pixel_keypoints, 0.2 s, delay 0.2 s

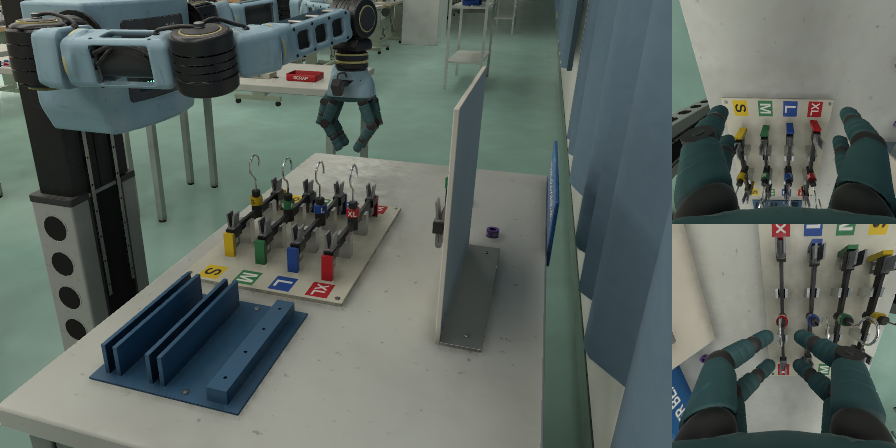R 28 -155 1113, 0 93 37, -95 -12 30, 20, tips 19 -18 131, 19 18 131, -19 18 131, -19 -18 131. L 31 -242 1363, 0 92 40, 95 13 -28, 112, tips 18 66 131, 19 -66 131, -19 -66 131, -19 66 131. Base. Camera 523, 0 -92 -40

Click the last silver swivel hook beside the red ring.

R492282443516387439468381454t500471500i500530500m500530500r500470500 L513264500i500500500m500500500r500500500 B500500500
